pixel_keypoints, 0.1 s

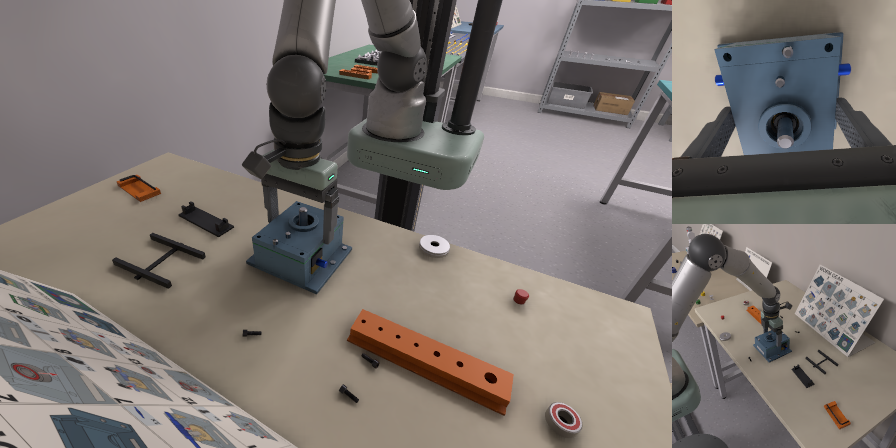R -61 2 590, -4 82 58, -88 -30 37, 100. Base. Camera 421, 4 -81 -59

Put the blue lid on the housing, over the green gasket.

R462402500497519497433484503
